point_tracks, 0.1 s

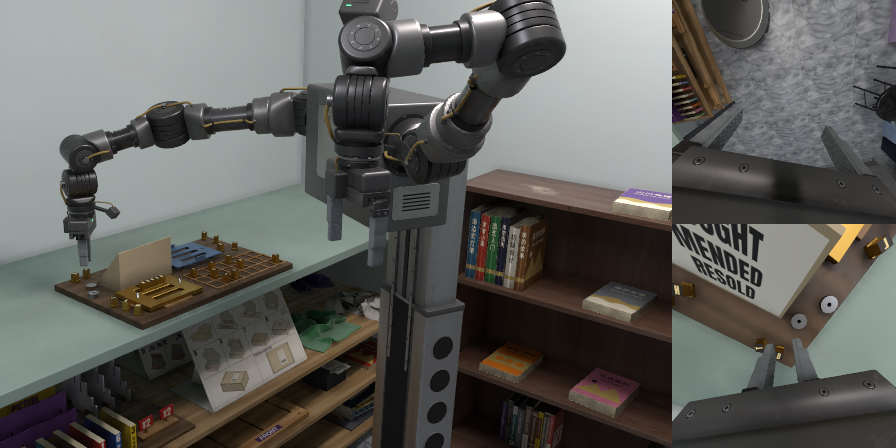R -657 93 1875, -3 96 29, 13 29 -95, 25. L 27 30 1052, -4 95 30, 47 28 -84, 110. Base. Camera 762, 4 -95 -30
0: (81.1, 214.4, 1.840)
1: (86.1, 255.4, 1.896)
2: (82.7, 261.3, 1.853)
10: (356.9, 163.5, 1.016)
11: (376.2, 257.5, 0.997)
12: (332.3, 230.7, 1.106)
base: (0.000, 0.000, 0.000)

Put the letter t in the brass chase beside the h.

0: (79.7, 213.8, 1.879)
1: (85.8, 253.8, 1.936)
2: (80.2, 259.6, 1.894)
10: (356.9, 163.5, 1.016)
11: (376.2, 257.5, 0.997)
12: (332.4, 230.7, 1.106)
